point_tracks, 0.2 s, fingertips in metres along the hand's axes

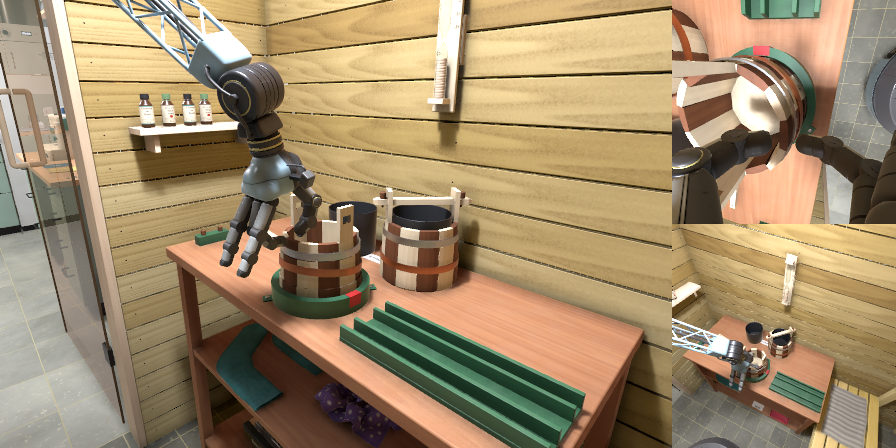R -86 28 772, 18 87 46, -71 44 -55, 24, tips 0 -25 158, 30 125 157, 0 23 160, -30 124 157. Camera 1191, 0 -95 -31
0: (274.9, 180.5, 0.717)
1: (299.0, 232.4, 0.785)
2: (281.4, 242.9, 0.760)
3 thumb: (0.000, -0.025, 0.158)
4 index: (0.030, 0.125, 0.157)
5 middle: (0.000, 0.023, 0.160)
6 ring: (-0.030, 0.124, 0.157)

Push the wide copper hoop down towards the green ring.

0: (276.1, 194.2, 0.725)
1: (300.0, 244.4, 0.793)
2: (282.5, 255.2, 0.768)
6 ring: (-0.030, 0.124, 0.158)
